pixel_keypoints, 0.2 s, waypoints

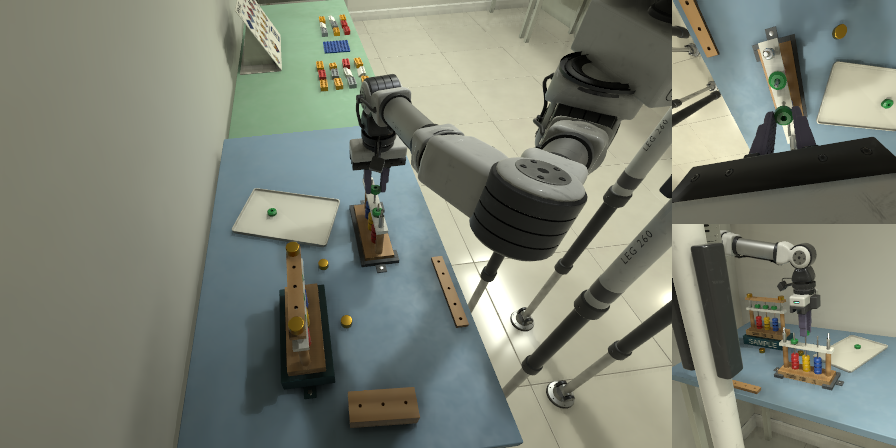R 89 -85 816, 4 66 75, -99 11 -5, 24. Base. Camera 1521, -4 -67 -75

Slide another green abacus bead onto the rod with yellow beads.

R541390520545451518530453518 B500500500
